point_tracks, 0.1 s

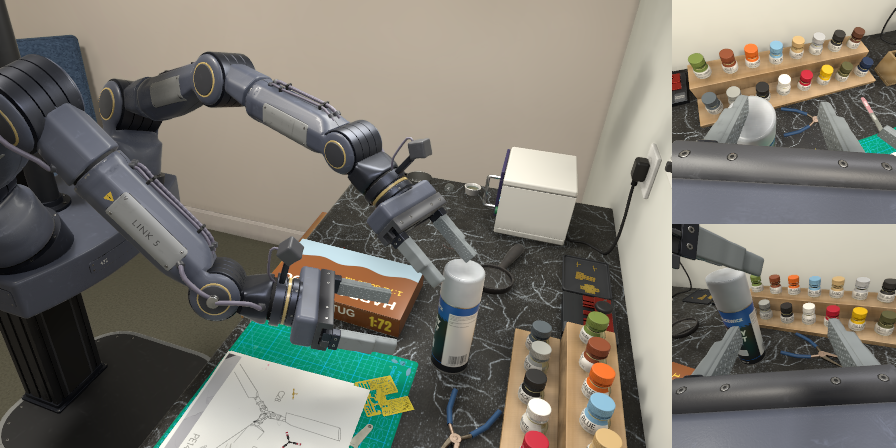R 64 128 715, 97 20 10, -1 52 -85, 90. L 160 56 741, 61 76 -21, -68 37 -64, 72. Camera 637, 2 -86 -52
0: (295.4, 301.7, 0.703)
1: (380.3, 292.3, 0.762)
2: (385.4, 347.4, 0.668)
10: (395.3, 198.4, 0.766)
11: (431.1, 277.6, 0.711)
12: (466.9, 250.1, 0.770)

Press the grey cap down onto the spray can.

0: (295.8, 301.7, 0.703)
1: (380.6, 292.4, 0.763)
2: (385.8, 347.3, 0.669)
10: (393.3, 210.9, 0.773)
11: (428.4, 290.2, 0.718)
12: (464.1, 262.0, 0.777)
